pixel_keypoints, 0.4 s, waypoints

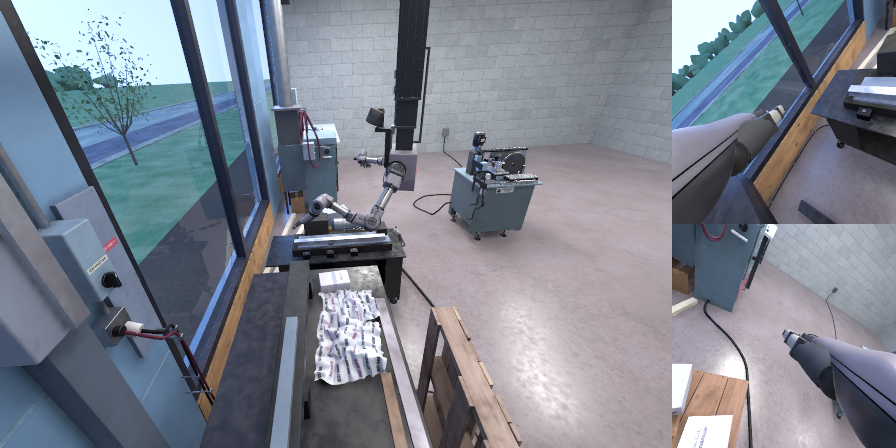R 274 -517 2792, 2 91 42, 33 -40 85, 29, tips 56 104 74, 30 143 97, 5 153 102, -20 145 97, -44 122 85. L -164 42 1752, 11 88 46, 92 8 -38, 29, tips 56 -104 74, 30 -143 97, 5 -153 102, -20 -147 96, -44 -122 85. Base. Camera 1922, -4 -87 -48

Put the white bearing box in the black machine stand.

R527403500526422500527420500t500500500i500500500m500499501r500500500l500500500 L470483501477509500470508500t500500500i500501501r500500501l500501501 B409514577
